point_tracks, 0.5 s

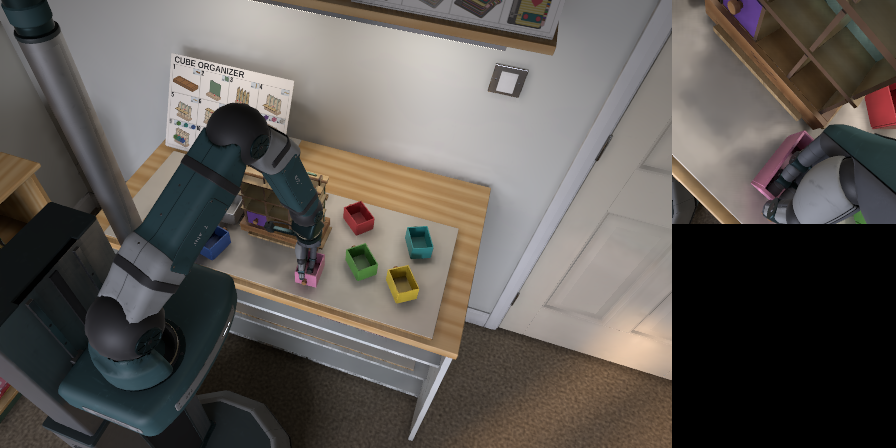R -85 128 1266, -15 94 31, 24 -27 93, 3, tips 15 37 124, 21 53 125, 4 55 125. Base. Camera 1108, 3 -65 -76
0: (308.3, 229.0, 1.229)
1: (301.0, 273.7, 1.256)
2: (303.6, 270.5, 1.277)
3: (0.015, 0.037, 0.124)
4: (0.021, 0.053, 0.125)
5: (0.004, 0.055, 0.125)
base: (0.000, 0.000, 0.000)

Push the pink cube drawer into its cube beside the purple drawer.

0: (308.0, 217.4, 1.195)
1: (300.7, 263.5, 1.223)
2: (303.1, 260.8, 1.241)
3: (0.017, 0.053, 0.118)
4: (0.021, 0.045, 0.122)
5: (0.004, 0.052, 0.124)
